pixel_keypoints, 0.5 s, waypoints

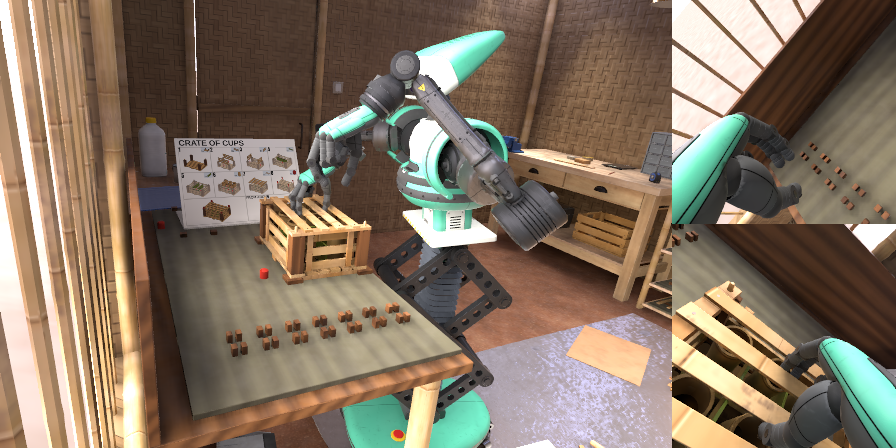R -67 -41 1218, -8 95 30, -88 8 -47, 61, tips 17 9 125, 21 86 126, 3 86 125, -10 40 66, -21 39 60. L -2 -84 798, -7 94 32, 99 3 15, 25, tips 15 -27 125, 23 -67 125, 7 -66 126, -10 -40 66, -21 -39 59. Base. Camera 512, 8 -94 -32

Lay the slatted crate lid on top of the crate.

R478415500489476502461479499t500496500i500502500m500503500r500501500l500501500 L503331500509431499487430500t500500500i500500500r500500500l500500500 B500500500
